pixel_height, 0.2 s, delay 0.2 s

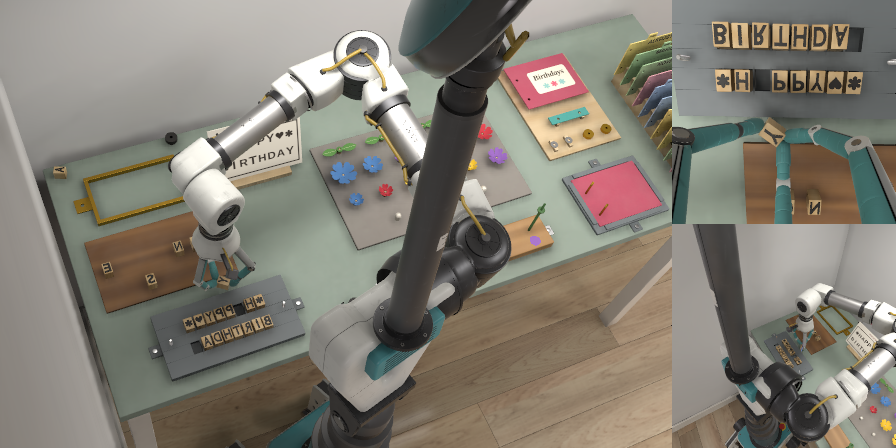R -59 1520 753, 0 100 0, -99 0 10, 17, tips 0 -30 201, 6 4 200, -6 3 199. Base. Camera 1572, 10 86 50, 99 -11 0

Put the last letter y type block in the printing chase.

R203306071499580498485t500504500i498495498m500498499 B500500500
